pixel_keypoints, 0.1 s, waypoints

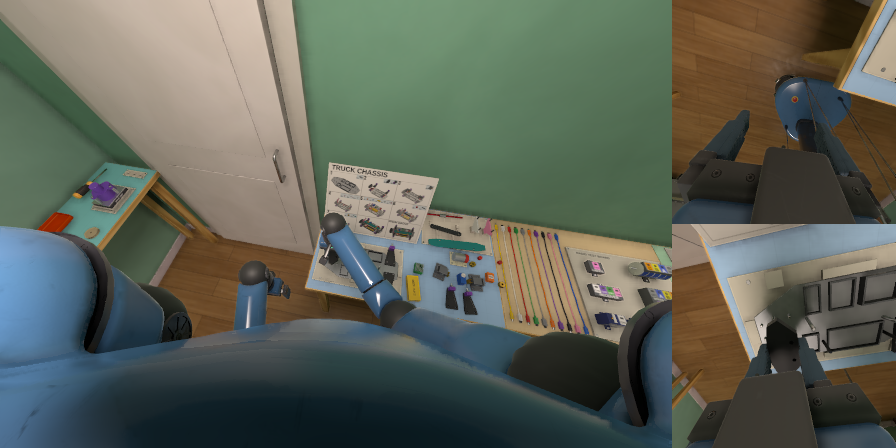R -7 113 879, 1 50 87, 98 16 -10, 40. L -224 247 806, 0 49 87, 99 10 -5, 94. Base. Camera 1727, 0 -50 -87

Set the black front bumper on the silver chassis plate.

R487522536483540530494542533 L428588500 B500500500
